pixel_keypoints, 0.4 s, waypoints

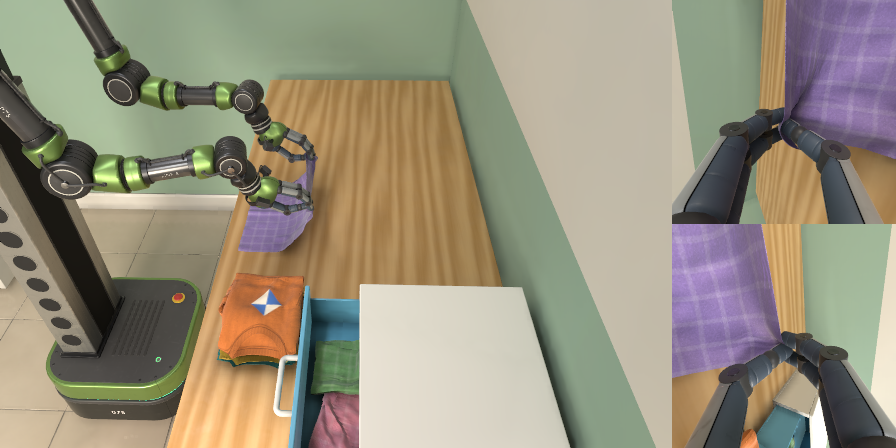R -74 -48 1295, 88 26 40, 46 -64 -61, 0, tips 0 0 143, 12 4 147, -12 5 148. L -78 -197 1477, 87 46 18, -47 64 61, 0, tips 0 3 145, 12 -3 147, -12 -3 148. Base. Camera 1765, -1 -74 -67

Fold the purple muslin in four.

R423456509465481510468474510t500519489i500481490m500480489 L435372508469409511474399508t500477486i500519490m500521488 B500500500
